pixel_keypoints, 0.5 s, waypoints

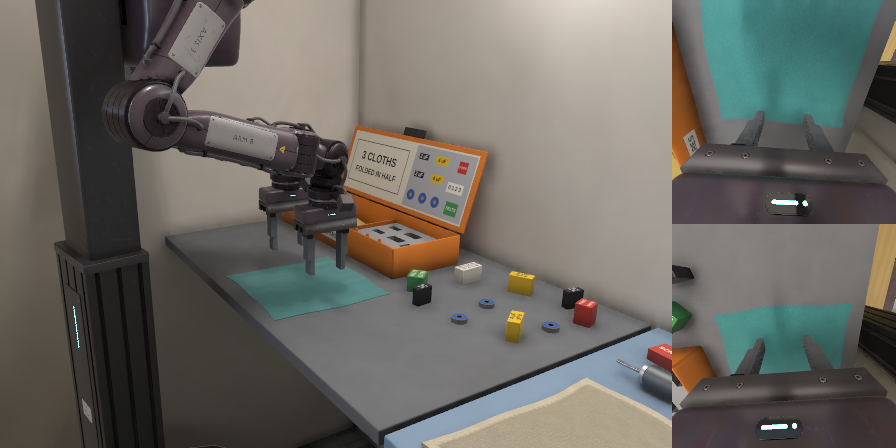R -20 79 1152, -1 96 28, -87 14 -48, 55. L -104 37 1294, -1 96 28, -87 13 -48, 55. Base. Camera 1278, 1 -96 -29

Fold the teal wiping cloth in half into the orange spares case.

R489514515504597515471609515 L450483512 B500500500
